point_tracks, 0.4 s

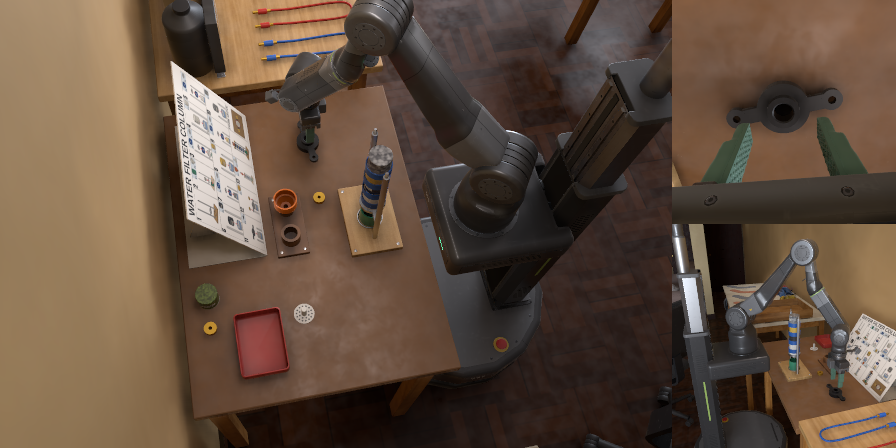R -73 -250 1695, -3 43 90, -19 -89 42, 57. Base. Camera 1499, 3 -43 -90
0: (306.3, 99.2, 1.586)
1: (309.3, 139.3, 1.679)
2: (304.2, 114.6, 1.711)
base: (0.000, 0.000, 0.000)

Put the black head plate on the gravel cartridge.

0: (306.1, 108.5, 1.619)
1: (309.1, 147.3, 1.711)
2: (304.1, 122.9, 1.743)
